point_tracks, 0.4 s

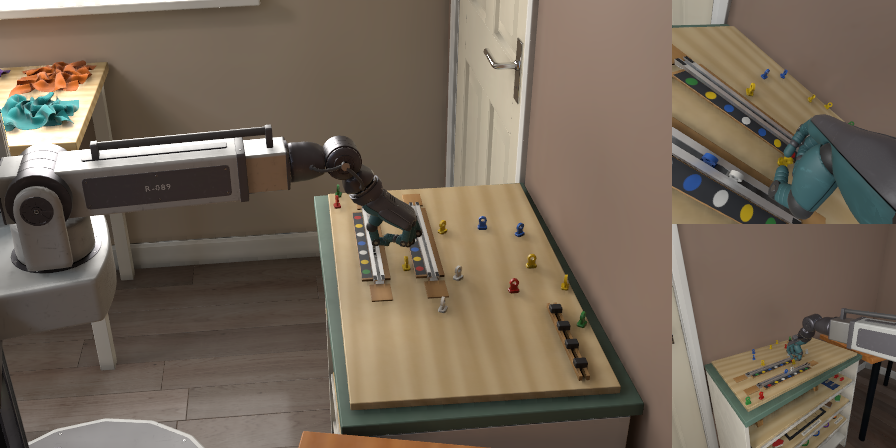R 113 47 1831, -4 86 50, 100 3 3, 1, tips 18 33 104, 19 63 104, 6 36 87, -9 31 78, -18 32 70. Base. Camera 1793, -3 -87 -50
0: (397.0, 193.3, 1.771)
1: (387.0, 246.9, 1.831)
2: (397.8, 247.3, 1.831)
3: (0.018, 0.033, 0.104)
4: (0.019, 0.063, 0.104)
5: (0.006, 0.036, 0.087)
6: (-0.009, 0.031, 0.078)
7: (-0.018, 0.032, 0.070)
base: (0.000, 0.000, 0.000)

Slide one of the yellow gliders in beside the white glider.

0: (410.3, 200.9, 1.750)
1: (400.0, 255.0, 1.809)
2: (411.0, 255.1, 1.811)
3: (0.018, 0.033, 0.105)
4: (0.018, 0.063, 0.105)
5: (0.006, 0.037, 0.086)
7: (-0.018, 0.033, 0.071)
